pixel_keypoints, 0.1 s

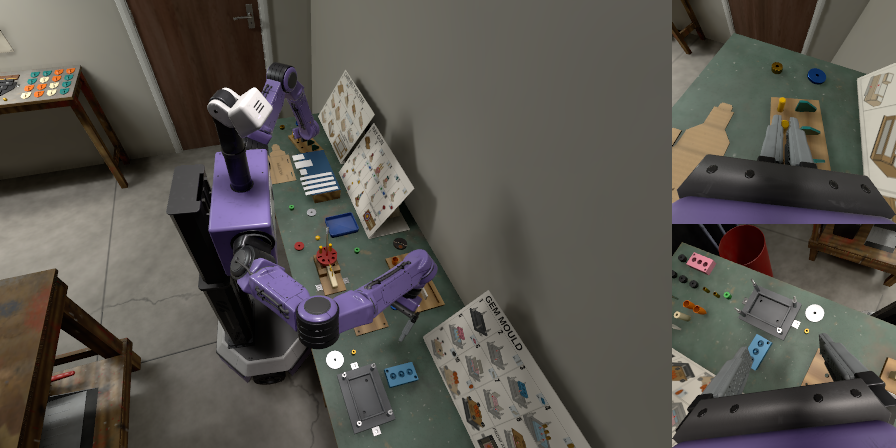R 150 295 1012, -37 86 35, -80 -48 35, 94. L -192 -458 1766, -34 -14 93, 91 -31 29, 10. Base. Camera 1171, 4 -63 -78

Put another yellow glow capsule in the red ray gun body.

R568601500567667500534632500 L471362474464366472462368474 B500500500
